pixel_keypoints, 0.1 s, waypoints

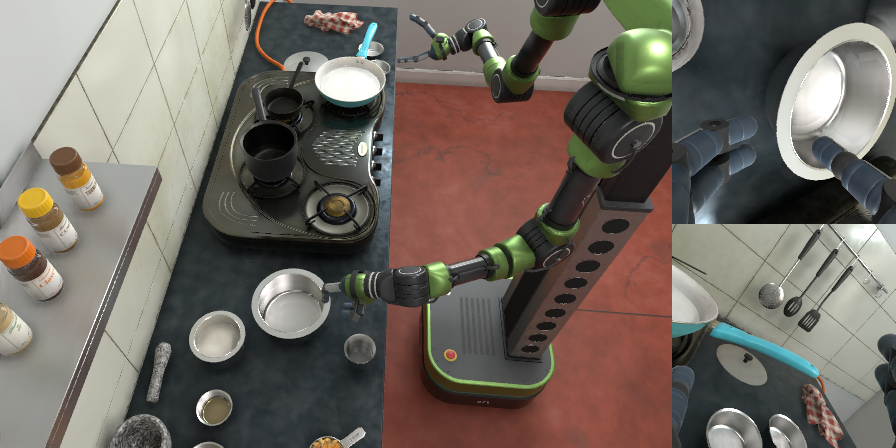R 250 -643 1848, -94 -29 16, 27 -95 -14, 126, tips 0 -75 145, 12 74 147, -12 74 147. L 2 198 1316, -46 43 78, -85 -47 -24, 40, tips 0 29 146, 12 -28 147, -12 -28 147. Camera 1226, 0 -60 -80

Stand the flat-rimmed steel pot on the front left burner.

R604236499564255499576192499t500500500i500500500m500500500 L524593499491611500509624499t500500500i500500500m500500500
